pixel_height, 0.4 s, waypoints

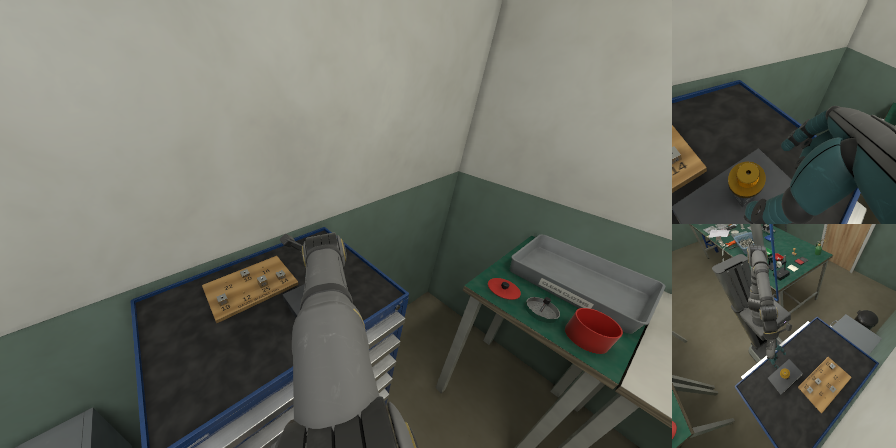R -44 436 499, -41 87 28, 57 0 82, 39, tips 13 4 104, 12 75 105, 5 36 62. Base. Camera 605, 0 53 85, 100 0 0

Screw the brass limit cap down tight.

done
